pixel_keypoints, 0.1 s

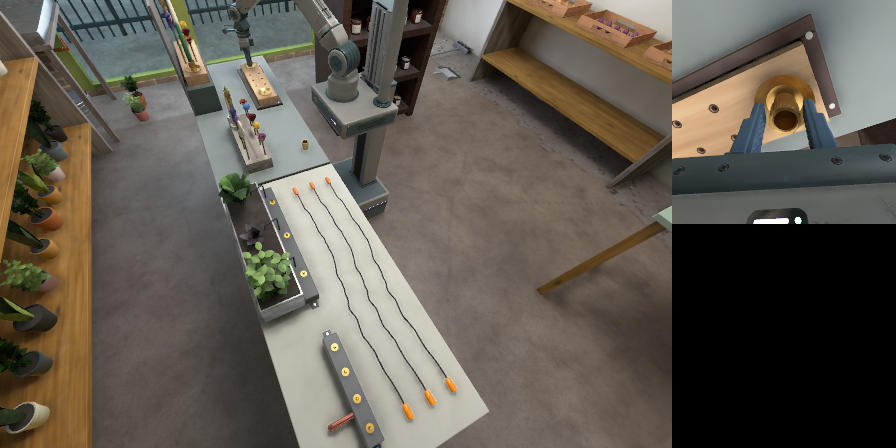R -475 -893 1528, -3 55 83, -11 -83 55, 38. Base. Camera 873, 4 -55 -83

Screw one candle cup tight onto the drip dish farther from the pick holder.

R407219499415258502410252497 B500500500
